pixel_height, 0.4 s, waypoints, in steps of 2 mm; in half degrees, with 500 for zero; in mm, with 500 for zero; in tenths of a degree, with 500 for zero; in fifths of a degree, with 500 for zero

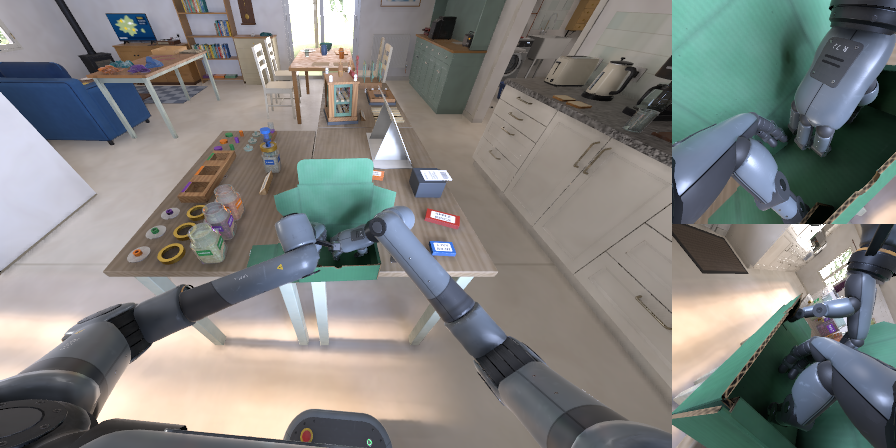R 39 581 437, -6 96 28, -100 -5 -6, 46, tips 17 18 123, 26 79 124, 6 81 125, -16 81 121. L -55 547 429, 1 100 0, -12 0 -99, 92, tips 18 11 122, 28 -95 125, 6 -100 124, -17 -95 121. Base. Head 4 45. Camera 1421, 0 71 70, 100 0 0

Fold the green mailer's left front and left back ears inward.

R348256413498500500517t504485501i500504501m500499500r500500500 L311240460499504494504t500511496i501491499m500481497r499489500 B500500500 E500500
